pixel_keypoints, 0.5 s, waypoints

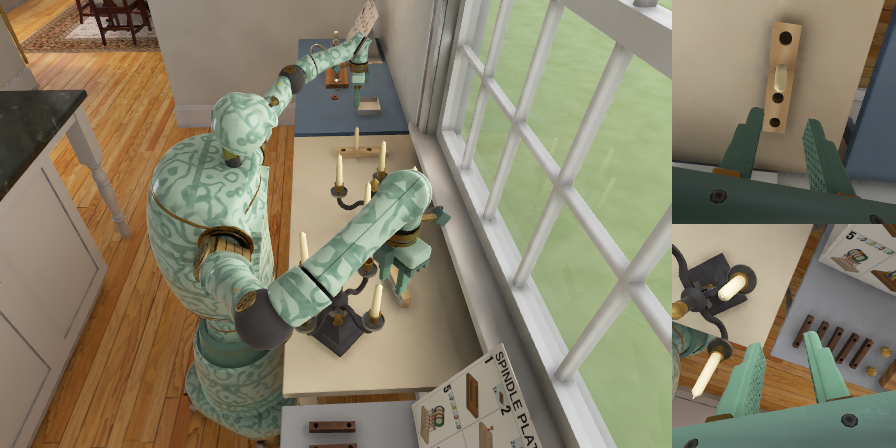R 108 107 816, 0 74 67, 62 53 -58, 34. L 81 -479 1667, -1 74 67, 5 -67 74, 34. Base. Camera 1023, 0 -74 -68

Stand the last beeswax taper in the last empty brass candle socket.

R562515500 L520298535519336533520346534 B500500500
